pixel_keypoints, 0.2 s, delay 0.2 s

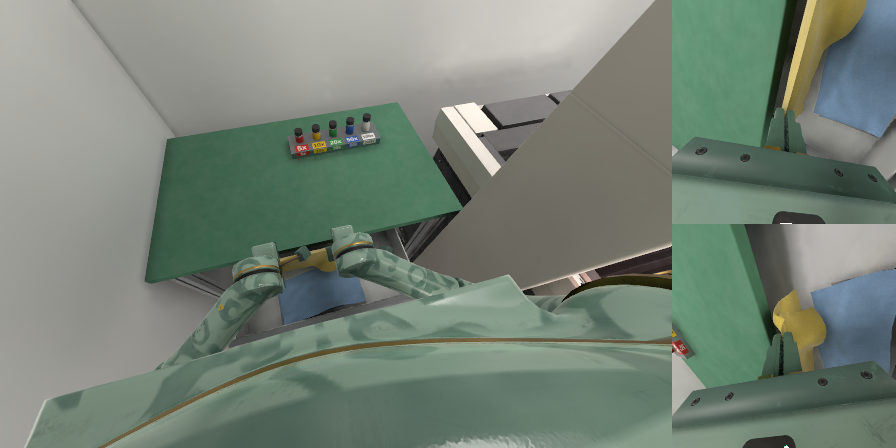R 12 63 617, -11 2 99, 21 98 0, 2. L -161 102 598, -12 2 99, 21 98 0, 2. Base. Camera 1352, 0 -48 -88

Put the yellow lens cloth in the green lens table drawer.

R510546532503539526504546525 L433574533442568525440560527 B500500500
